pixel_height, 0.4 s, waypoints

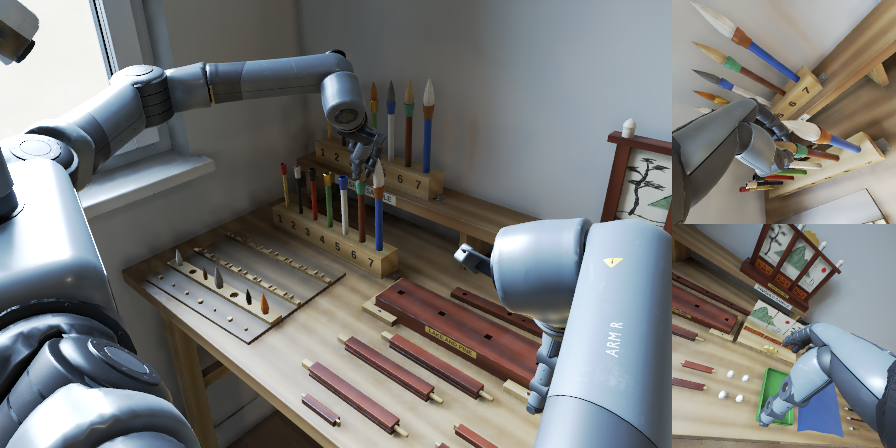R 237 447 434, 0 100 0, 87 0 50, 96, tips 17 -13 122, 29 106 123, 6 107 125, -18 107 121. L 31 485 1074, -21 96 16, -58 1 -82, 9, tips 15 -34 122, 25 -60 125, 6 -58 124, -14 -43 56. Base. Camera 711, -2 49 87, 100 5 0

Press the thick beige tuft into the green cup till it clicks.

R577376262499500500500t500500500 L359177211498500503491t502488495i499508497m500506498r500501501 B500500500
